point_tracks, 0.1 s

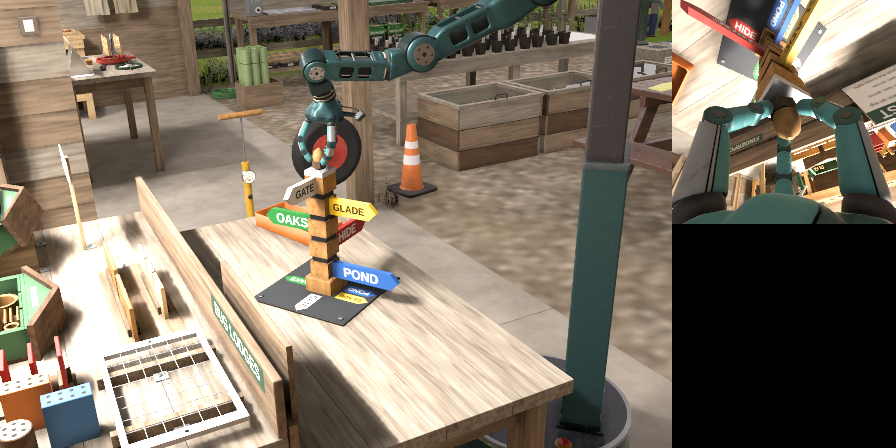R -42 -171 1789, -12 96 24, -52 15 -84, 32, tips 0 -24 151, 22 13 152, -21 12 152. Base. Camera 892, -5 -93 -38
0: (323.9, 110.3, 1.760)
1: (324.1, 156.1, 1.811)
2: (313.1, 157.5, 1.767)
3: (0.000, -0.024, 0.151)
4: (0.022, 0.013, 0.152)
5: (-0.021, 0.012, 0.152)
base: (0.000, 0.000, 0.000)

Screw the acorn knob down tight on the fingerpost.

0: (321.8, 110.0, 1.764)
1: (322.1, 156.1, 1.814)
2: (313.9, 157.7, 1.765)
3: (0.000, -0.026, 0.151)
4: (0.022, 0.013, 0.151)
5: (-0.023, 0.013, 0.152)
